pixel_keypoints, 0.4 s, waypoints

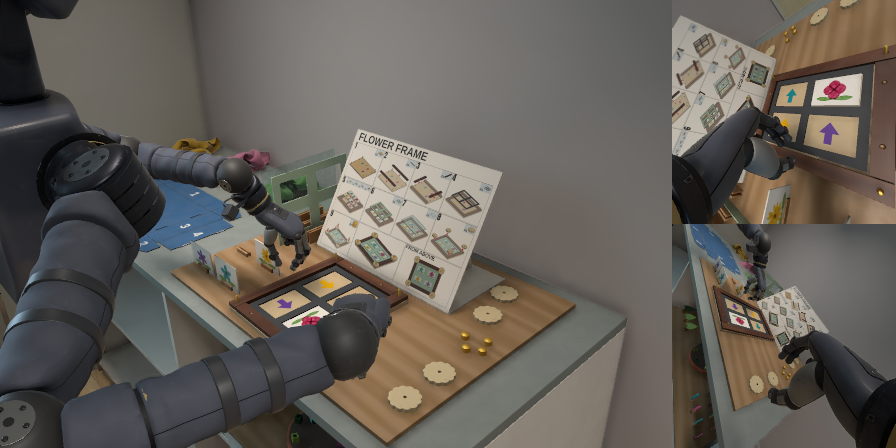R 33 177 859, 21 64 73, -2 -75 66, 48, tips 15 15 125, 23 78 126, 6 78 125, -10 40 66, -21 39 60. L -108 83 1326, -1 84 54, -99 -9 12, 19, tips 15 -30 124, 23 -64 125, 6 -64 125, -10 -40 66, -21 -39 60. Base. Camera 748, -5 -90 -44

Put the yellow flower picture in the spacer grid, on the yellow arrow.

R505616500t500500500i500500500m500499500r500500500l500500500 L433455552426528538445523550t500500500i500500500m500500500r499500499l501501499 B500500500
